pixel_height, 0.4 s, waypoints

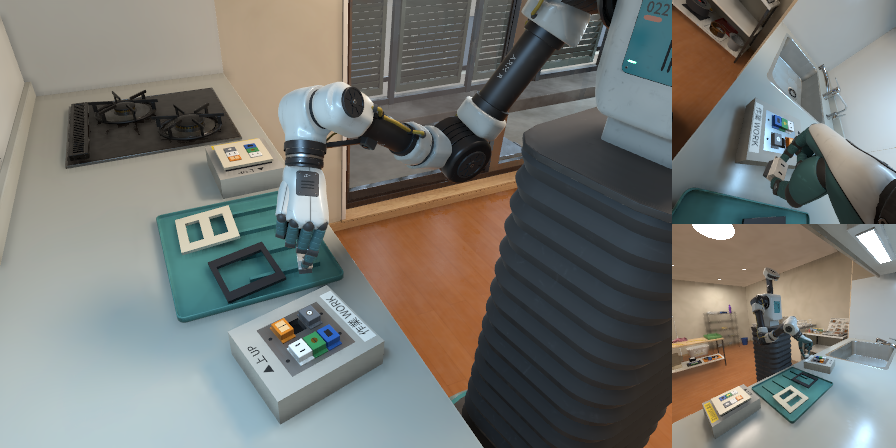R -50 500 633, -19 98 -3, 16 0 -99, 13, tips 15 27 124, 15 65 125, 7 45 63, -10 43 56, -22 41 51. Base. Camera 616, 0 57 82, 100 0 0

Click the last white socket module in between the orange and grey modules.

R297279114500465500487t500506498i501494498m500500501r501500501l501500501 B500500500
